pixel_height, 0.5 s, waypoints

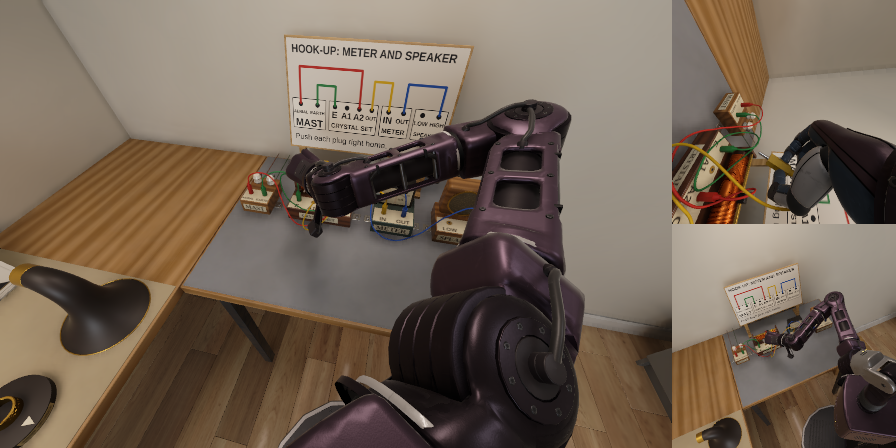R -57 368 457, 17 69 70, -84 -26 47, 3, tips 15 26 91, 16 46 91, 6 38 52, -8 36 47, -19 35 43. Base. Head -46 49. Camera 556, 0 75 66, 100 0 0

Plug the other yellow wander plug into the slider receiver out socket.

R333181162536470471497t501506498i501495498m500500500r500500500l500499500 B500500500
